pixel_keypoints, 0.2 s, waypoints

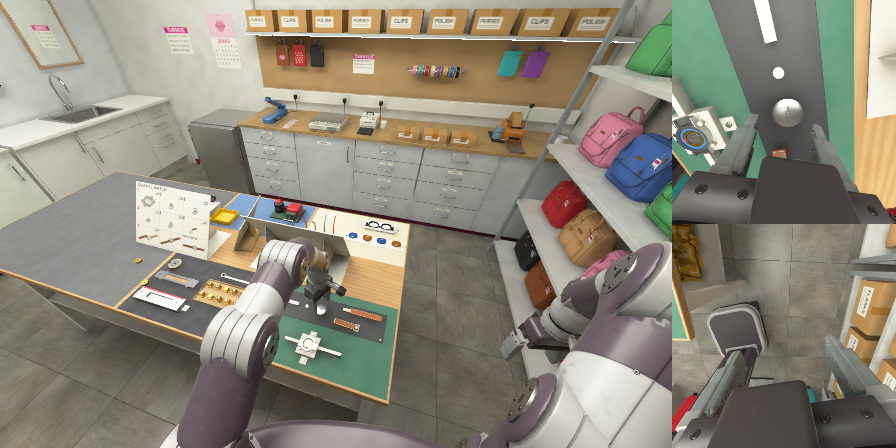R 459 309 599, 0 77 64, 100 5 -6, 94. L -58 289 919, 0 78 63, 65 -48 59, 59. Base. Camera 874, 0 -77 -64

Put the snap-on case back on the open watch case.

R719654500 L482587508490606508476628508 B500500500
